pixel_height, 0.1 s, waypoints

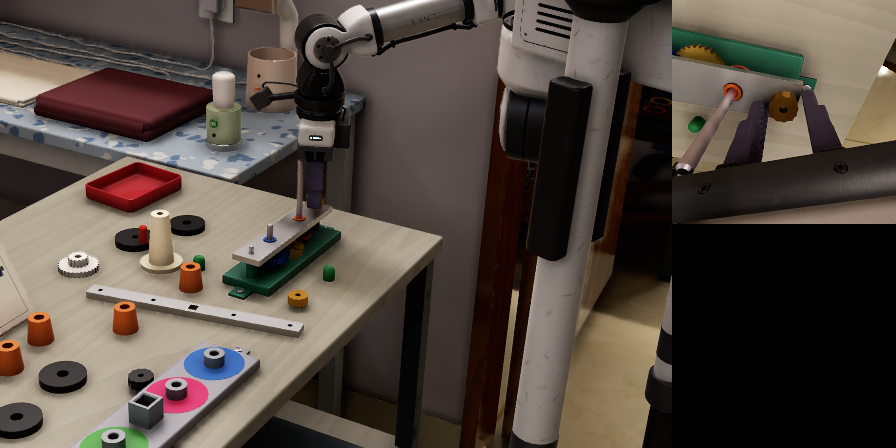R -4 646 1469, -1 100 0, 5 0 100, 34. Base. Camera 716, 2 43 90, 100 -4 0

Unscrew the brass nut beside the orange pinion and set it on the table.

R314193069500558500500 B501500500
